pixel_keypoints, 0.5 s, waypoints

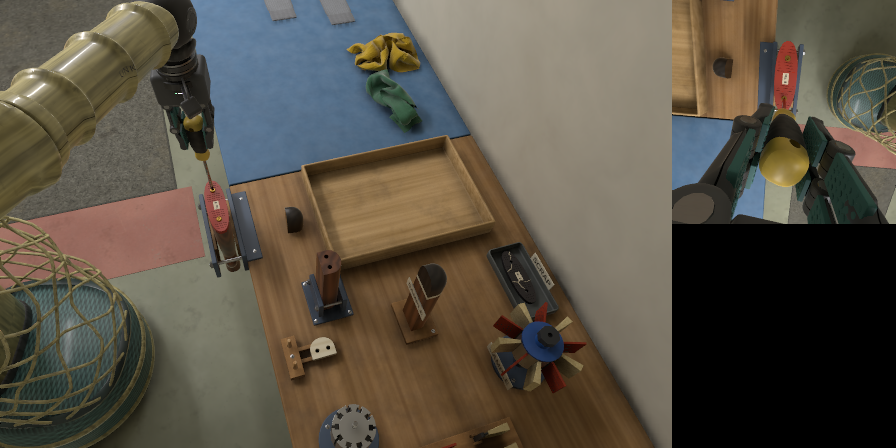R -247 -162 890, -4 53 85, -99 6 -9, 31. Base. Camera 983, 5 -53 -85

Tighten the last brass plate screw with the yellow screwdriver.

R347288508366369502356363511 B500500500
